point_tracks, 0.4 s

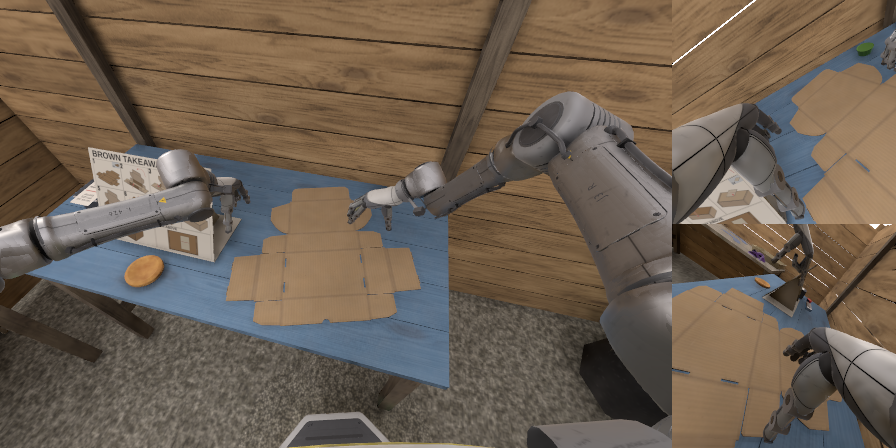R 107 0 871, -14 67 73, -96 -27 6, 104, tips 9 -10 133, 25 112 135, 6 113 135, -11 113 131. L -272 -29 779, 6 73 69, -13 69 -72, 74, tips 9 10 133, 17 -112 134, 7 -47 80, -10 -44 72. Base. Camera 764, 0 -64 -77
0: (378.4, 194.7, 0.783)
1: (388.0, 228.2, 0.867)
2: (349.9, 217.7, 0.875)
3: (0.009, -0.010, 0.133)
4: (0.025, 0.112, 0.135)
5: (0.006, 0.113, 0.135)
6: (-0.011, 0.113, 0.131)
10: (224.3, 176.9, 0.697)
11: (231.9, 224.1, 0.746)
12: (244.5, 202.2, 0.813)
13: (0.009, 0.010, 0.133)
14: (0.017, -0.112, 0.134)
15: (0.007, -0.047, 0.080)
16: (-0.010, -0.044, 0.072)
base: (0.000, 0.000, 0.000)

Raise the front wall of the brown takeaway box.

0: (378.4, 194.7, 0.783)
1: (387.9, 228.2, 0.867)
2: (349.8, 217.7, 0.875)
5: (0.007, 0.113, 0.135)
10: (238.2, 209.7, 0.758)
11: (240.9, 251.6, 0.805)
12: (255.2, 229.8, 0.872)
14: (0.016, -0.113, 0.135)
16: (-0.011, -0.044, 0.071)
